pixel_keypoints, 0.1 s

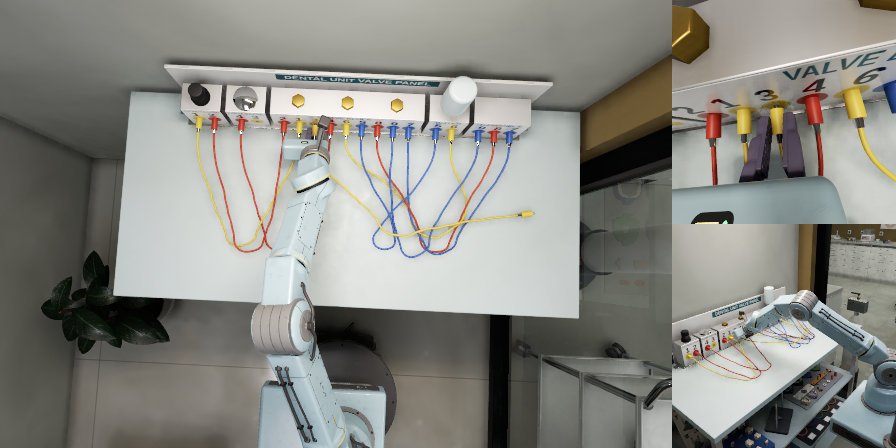R -46 -223 1230, 3 -71 70, 100 3 0, 13. Base. Camera 1264, 0 -9 -100

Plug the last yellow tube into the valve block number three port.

R479402502477355501485356501
